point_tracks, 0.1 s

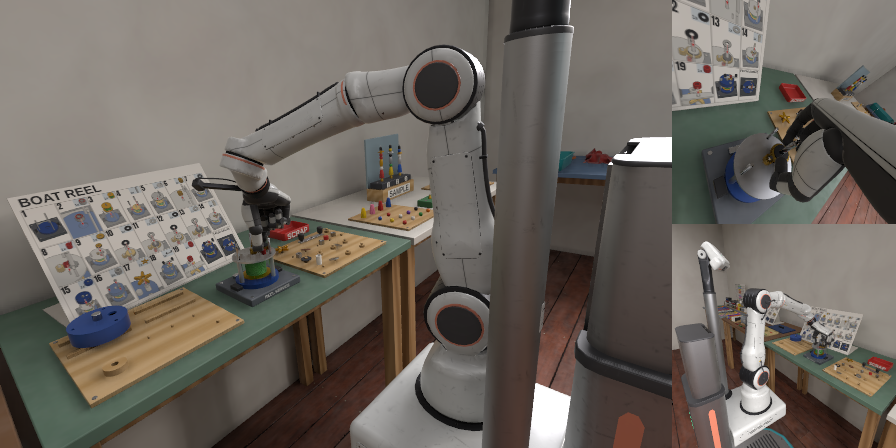R -192 57 963, 5 93 36, 2 -37 93, 16, tips 24 40 155, 25 90 157, 9 64 92, -14 59 83, -31 59 74. Base. Camera 426, -8 -95 -30
0: (256.6, 201.5, 0.919)
1: (261.1, 247.5, 0.946)
2: (263.9, 241.8, 0.979)
3: (0.024, 0.040, 0.155)
4: (0.025, 0.090, 0.157)
5: (0.009, 0.064, 0.092)
6: (-0.014, 0.059, 0.083)
7: (-0.031, 0.059, 0.074)
base: (0.000, 0.000, 0.000)

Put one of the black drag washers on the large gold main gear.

0: (256.4, 200.6, 0.918)
1: (261.0, 246.8, 0.945)
2: (263.8, 241.0, 0.979)
3: (0.025, 0.039, 0.155)
5: (0.009, 0.063, 0.092)
6: (-0.014, 0.060, 0.083)
7: (-0.030, 0.058, 0.074)
